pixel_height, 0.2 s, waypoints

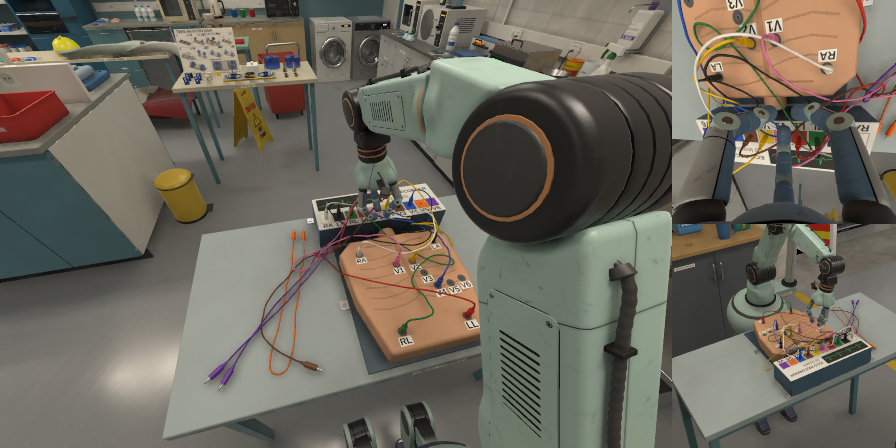R 107 424 457, 20 98 -8, -90 22 38, 20, tips 0 -18 147, 16 9 146, -16 9 147. Base. Head -13 46. Camera 587, 0 72 70, 100 0 0

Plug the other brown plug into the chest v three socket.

R367224156495500492499t500500500i500500500m500501500 B500500500 E500500
